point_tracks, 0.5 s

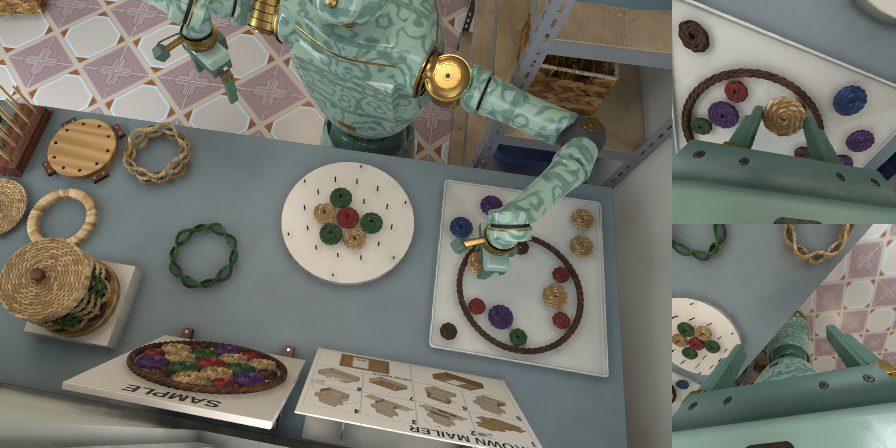R -266 -317 1081, 1 41 91, -68 -67 31, 110. L 334 86 1111, 2 41 91, 7 -91 41, 57. Base. Camera 1140, -1 -40 -92
0: (201.0, 40.0, 0.971)
1: (233.2, 97.7, 1.061)
2: (198.0, 63.9, 1.101)
10: (495.8, 240.9, 1.002)
11: (479.9, 245.1, 1.127)
12: (481.8, 276.6, 1.095)
base: (0.000, 0.000, 0.000)

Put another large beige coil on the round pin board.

0: (201.0, 40.0, 0.971)
1: (233.1, 97.8, 1.061)
2: (197.9, 63.9, 1.101)
10: (440.1, 213.7, 1.028)
11: (430.4, 221.9, 1.151)
12: (430.7, 248.9, 1.124)
